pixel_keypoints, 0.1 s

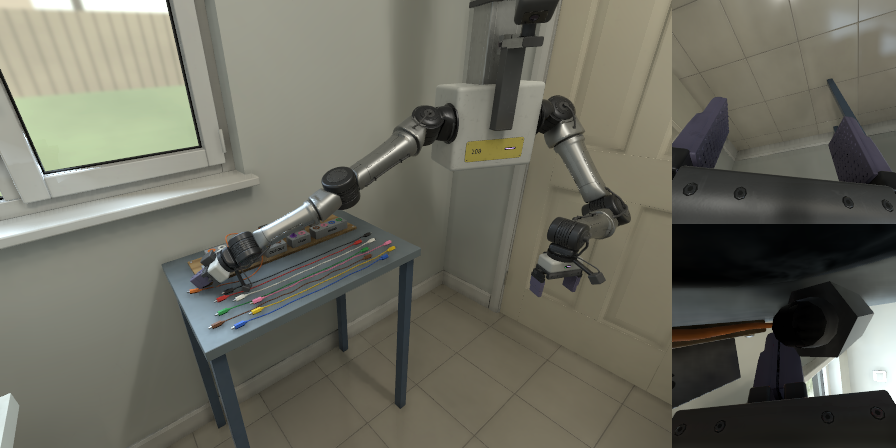R -392 163 956, -81 55 18, 10 45 -89, 0. L 618 180 955, 5 90 43, -99 11 -12, 94. Base. Camera 1371, -5 -90 -43

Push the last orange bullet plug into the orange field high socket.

R397545493367574498364584489 L724538500 B500500500
